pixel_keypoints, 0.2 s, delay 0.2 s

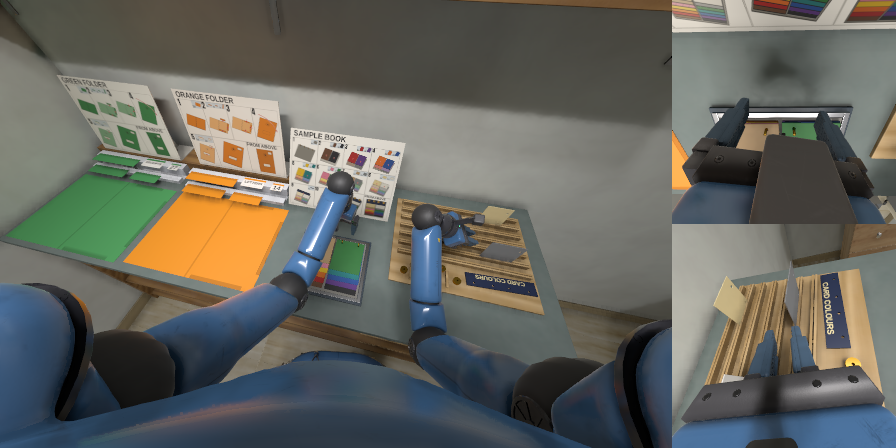R 426 45 709, 82 28 49, -1 88 -48, 22. L 17 6 820, 1 52 85, 91 35 -23, 94. Base. Camera 731, 0 -58 -81

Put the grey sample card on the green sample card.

R633498526660512484662529479 L504472500 B500500500
